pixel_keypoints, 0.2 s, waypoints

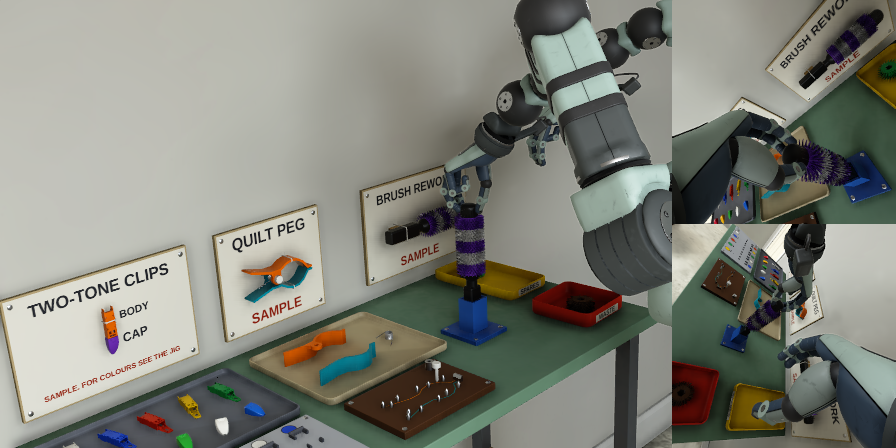R 390 -118 1535, 7 95 30, -98 12 -17, 58, tips 12 4 105, 20 74 106, 5 75 106, -8 34 55. L 220 -30 1457, 7 96 29, 82 11 -56, 20, tips 13 -23 104, 21 -55 106, 4 -55 105, -8 -35 48. Base. Camera 641, -8 -95 -29

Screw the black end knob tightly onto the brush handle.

R721296500742394500699402499t500500500i500500500m500500500r500500500 L629365499637473500625470498t502474490i497515495m500512495r500499499 B500500500
